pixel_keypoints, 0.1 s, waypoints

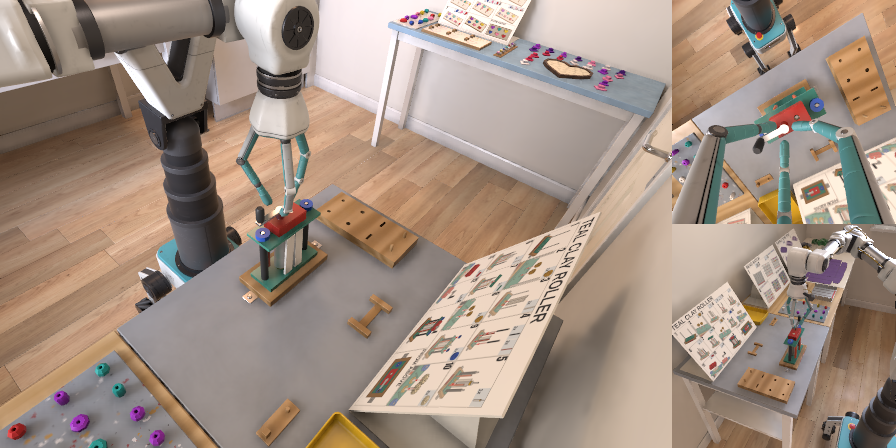R -97 -38 662, -10 71 69, 98 18 -5, 27, tips 0 -20 199, 17 11 200, -17 11 200. Base. Camera 637, 10 -72 -69

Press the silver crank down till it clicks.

R443376501432462501456468501t500500500i499499499m500499500 B500501500
